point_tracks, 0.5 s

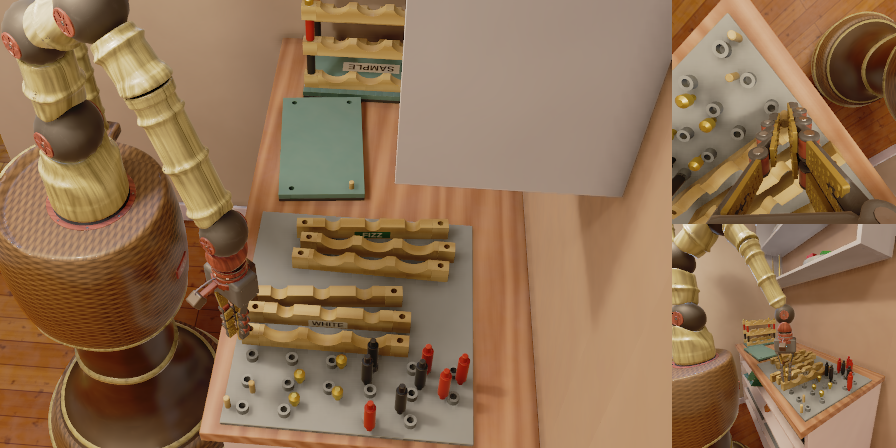R -185 198 1663, 1 66 75, -75 -49 45, 9. Base. Camera 1484, -1 -65 -76
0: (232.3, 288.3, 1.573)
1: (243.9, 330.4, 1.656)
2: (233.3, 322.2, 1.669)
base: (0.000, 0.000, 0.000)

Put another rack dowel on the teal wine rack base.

0: (249.6, 231.5, 1.638)
1: (258.2, 273.4, 1.724)
2: (251.1, 268.2, 1.733)
